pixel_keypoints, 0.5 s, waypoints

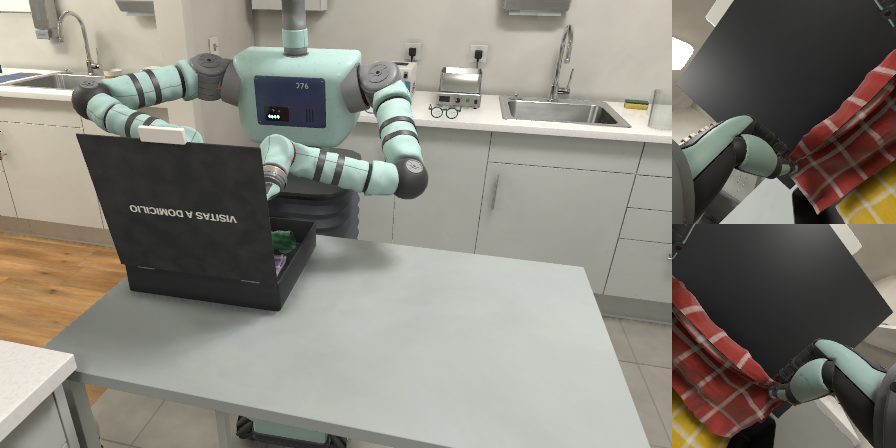R -357 2 1040, -10 100 1, -19 0 -98, 0, tips 12 29 106, 16 42 105, 4 42 105. L -167 25 1006, -9 100 1, 18 0 98, 0, tips 11 -31 106, 15 -44 106, 4 -44 106. Base. Camera 598, 1 -90 -43

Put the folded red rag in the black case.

R334437520329523513326523519t503519493i500489496m500496498 L422452521418541514415541520t503481493i501512495m500506497
